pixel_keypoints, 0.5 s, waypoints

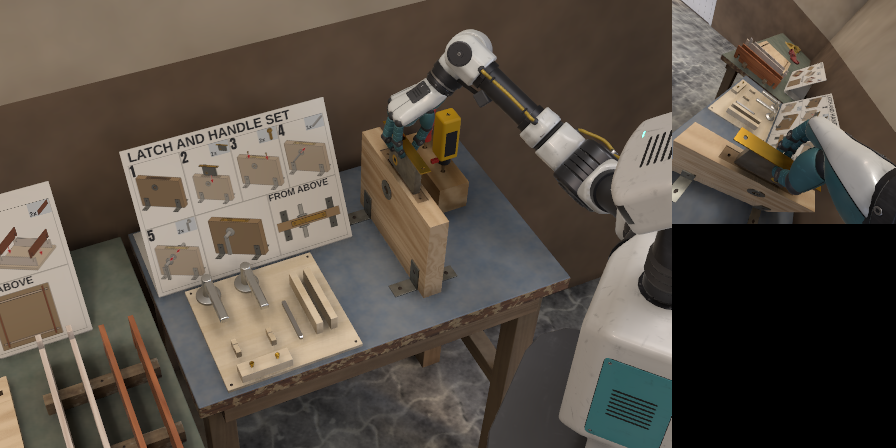R 131 -144 1886, -9 70 70, -93 19 -32, 11, tips 15 31 124, 23 57 126, 7 57 124, -10 43 56, -22 42 51. Base. Camera 1498, 0 -71 -71

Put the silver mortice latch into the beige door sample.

R576319505572392504562395505t501507499i499495498m500497499r500500501l501499501 B500500500
